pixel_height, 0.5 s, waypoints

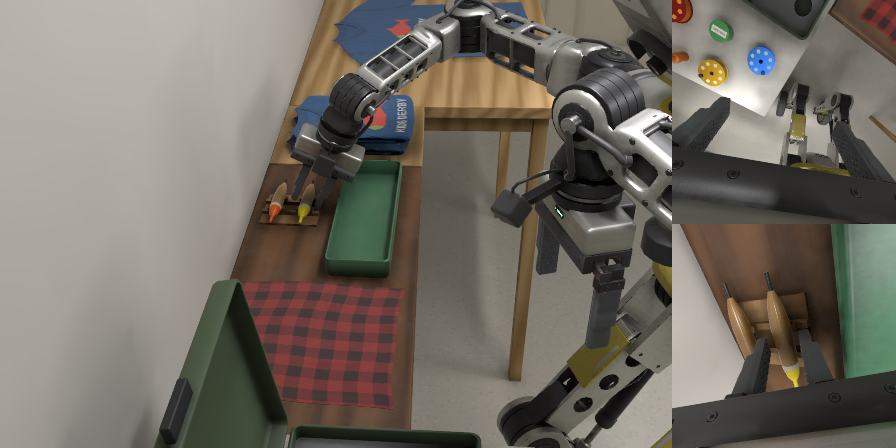R -81 777 1245, -40 91 6, 90 41 -14, 32. L 213 549 671, 0 100 0, -20 0 98, 110. Camera 808, -2 56 83, 100 4 0

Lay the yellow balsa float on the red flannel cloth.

R307196030500500500497 L570296260
